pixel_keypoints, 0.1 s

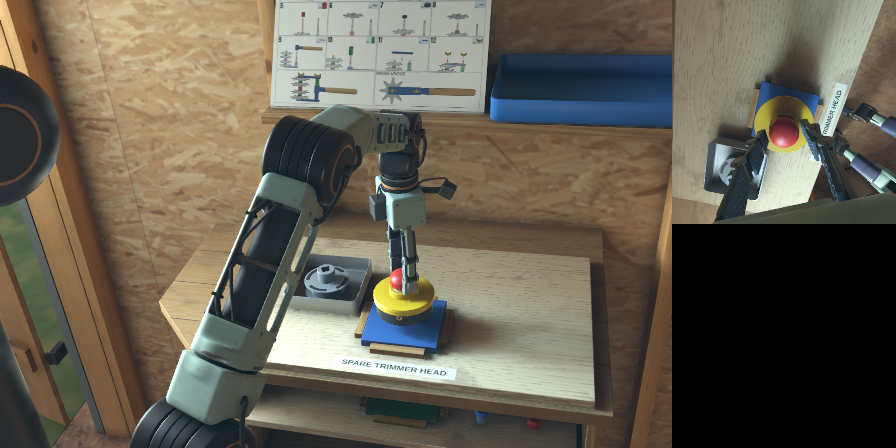R 122 88 1368, 8 85 53, 25 49 -83, 58. Camera 940, -8 -85 -52

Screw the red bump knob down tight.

R564486500551558495582583505
